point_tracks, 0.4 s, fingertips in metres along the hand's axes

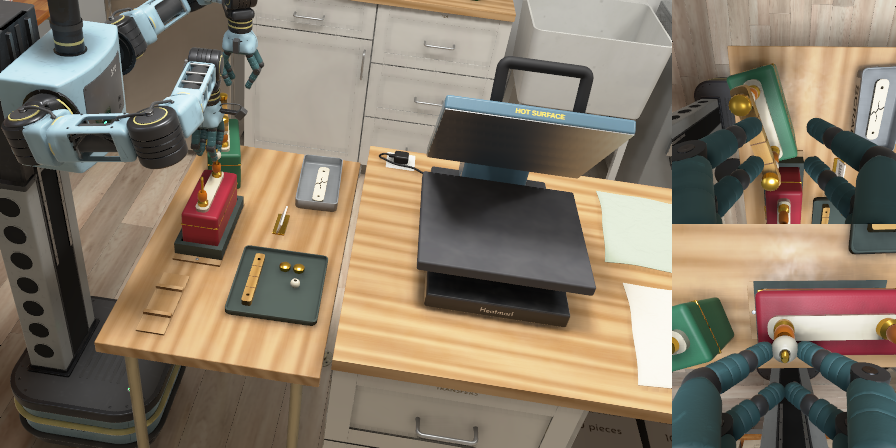R -299 -172 1642, -8 79 61, -13 60 -79, 16, tips 18 -15 131, 19 17 131, -19 8 128, -19 -7 127. L -245 -371 1787, -8 78 62, 99 15 -5, 35, tips 18 26 131, 19 -25 131, -19 -25 131, -19 25 131. Base. Camera 1090, 9 -78 -61
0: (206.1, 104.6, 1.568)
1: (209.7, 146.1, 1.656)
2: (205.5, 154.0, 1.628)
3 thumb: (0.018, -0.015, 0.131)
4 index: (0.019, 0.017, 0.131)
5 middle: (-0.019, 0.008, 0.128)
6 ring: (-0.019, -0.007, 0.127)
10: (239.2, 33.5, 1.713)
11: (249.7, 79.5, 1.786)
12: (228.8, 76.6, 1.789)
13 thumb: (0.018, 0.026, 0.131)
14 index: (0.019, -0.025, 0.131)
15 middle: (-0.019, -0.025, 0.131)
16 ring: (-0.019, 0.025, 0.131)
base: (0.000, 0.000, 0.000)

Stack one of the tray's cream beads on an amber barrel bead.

0: (205.9, 110.6, 1.577)
1: (208.6, 153.1, 1.659)
2: (206.2, 157.8, 1.642)
3 thumb: (0.018, -0.008, 0.128)
4 index: (0.019, 0.005, 0.127)
5 middle: (-0.019, 0.006, 0.128)
6 ring: (-0.019, -0.006, 0.127)
10: (239.1, 33.4, 1.713)
11: (249.6, 79.5, 1.786)
12: (228.7, 76.5, 1.789)
13 thumb: (0.018, 0.025, 0.131)
